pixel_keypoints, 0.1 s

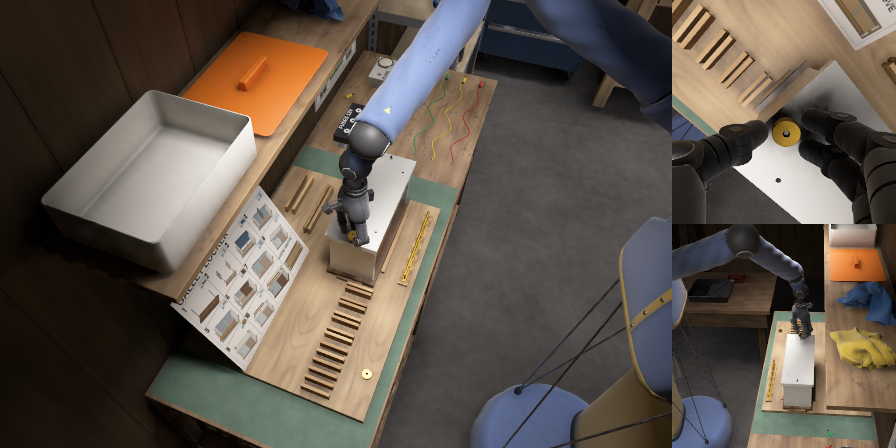R 46 25 1365, 1 61 79, -36 -74 57, 28, tips 0 -26 176, 15 25 178, -15 25 178. Base. Camera 1332, -1 -61 -79

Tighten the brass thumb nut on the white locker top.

R517470501519521502514505499t500501500i500498500m500498500 B500500500
